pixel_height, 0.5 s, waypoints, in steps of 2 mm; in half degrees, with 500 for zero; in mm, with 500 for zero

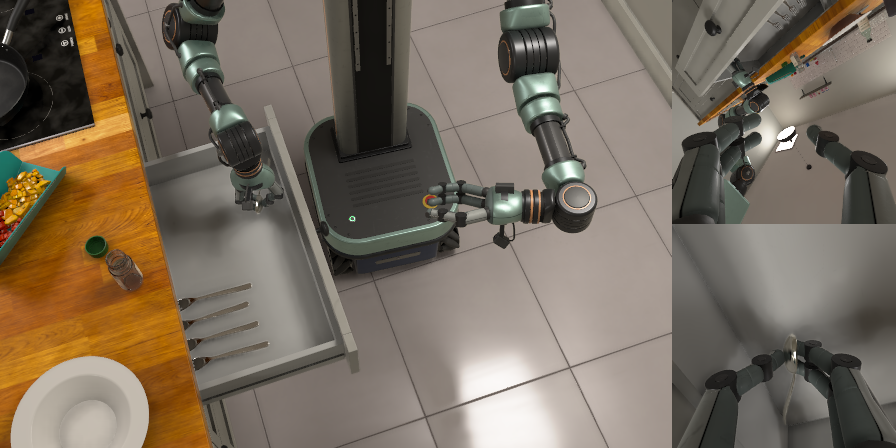R -243 1472 815, 5 100 0, -100 5 2, 0, tips 0 -7 142, 12 10 145, -12 10 145. L 109 1207 654, -99 7 9, -12 -57 -81, 50, tips 0 34 146, 12 -33 147, -12 -33 147. Camera 2265, -5 89 46, 100 6 0

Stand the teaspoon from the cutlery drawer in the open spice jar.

R211216469452527534499t500512494i500487494m500487495 L435204529500500500501t500500500i500500500m500500500
